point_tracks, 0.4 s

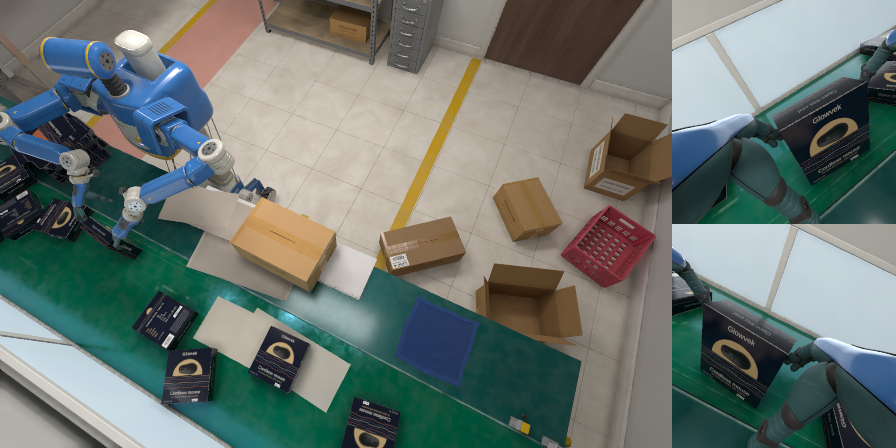R -971 -50 1408, 30 55 78, -51 79 -35, 96, tips 15 -12 123, 22 106 124, 4 106 125. L -814 38 1356, -21 27 94, 55 -76 34, 96, tips 15 12 123, 22 -107 124, 4 -106 125. Base. Camera 2130, -5 -42 -90
0: (71.9, 192.7, 1.314)
1: (108.8, 200.0, 1.428)
2: (87.5, 221.8, 1.387)
3: (0.015, -0.012, 0.123)
4: (0.022, 0.106, 0.124)
5: (0.004, 0.106, 0.125)
10: (117.5, 224.4, 1.243)
11: (140.0, 221.3, 1.376)
12: (117.9, 244.0, 1.336)
13: (0.015, 0.012, 0.123)
14: (0.022, -0.107, 0.124)
15: (0.004, -0.106, 0.125)
base: (0.000, 0.000, 0.000)

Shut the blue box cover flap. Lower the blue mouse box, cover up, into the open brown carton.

0: (65.7, 188.2, 1.313)
1: (102.8, 195.1, 1.429)
2: (81.9, 217.2, 1.388)
4: (0.023, 0.105, 0.125)
10: (119.3, 227.3, 1.239)
11: (142.5, 224.0, 1.371)
12: (120.3, 246.7, 1.333)
14: (0.024, -0.104, 0.125)
